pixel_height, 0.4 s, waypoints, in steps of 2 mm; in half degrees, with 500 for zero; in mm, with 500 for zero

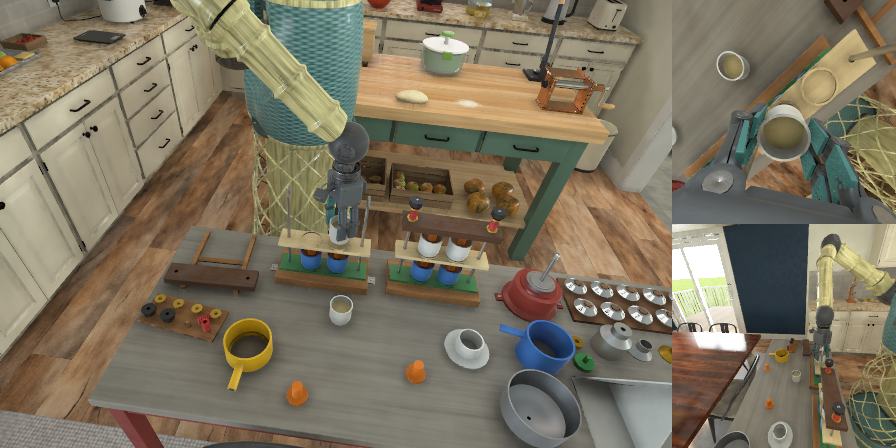R 57 642 730, 1 100 1, -42 0 91, 54. Camera 1674, 5 66 75, 100 -7 0

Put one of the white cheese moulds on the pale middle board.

R340226512500500500496
